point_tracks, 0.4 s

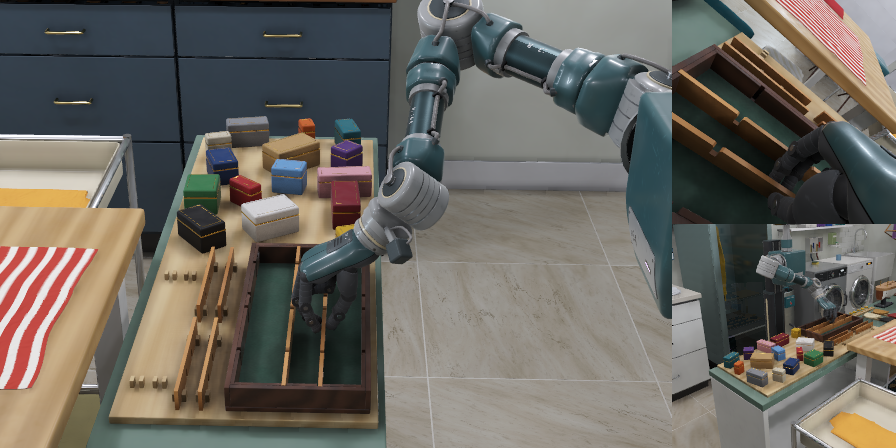R -16 134 1440, -6 87 48, -100 -7 -1, 5, tips 15 38 124, 24 57 125, 7 58 125, -9 40 63, -21 38 55. Base. Camera 1647, 1 -88 -47
0: (328.9, 245.0, 1.382)
1: (332.5, 320.4, 1.440)
2: (314.7, 319.2, 1.440)
3: (0.015, 0.038, 0.124)
4: (0.024, 0.057, 0.125)
5: (0.007, 0.058, 0.125)
6: (-0.009, 0.040, 0.063)
7: (-0.021, 0.038, 0.055)
base: (0.000, 0.000, 0.000)

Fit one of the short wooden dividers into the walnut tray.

0: (300.0, 219.9, 1.349)
1: (310.3, 298.5, 1.408)
2: (281.2, 296.5, 1.407)
3: (0.015, 0.030, 0.124)
4: (0.024, 0.064, 0.125)
5: (0.007, 0.065, 0.125)
6: (-0.009, 0.040, 0.065)
7: (-0.021, 0.039, 0.058)
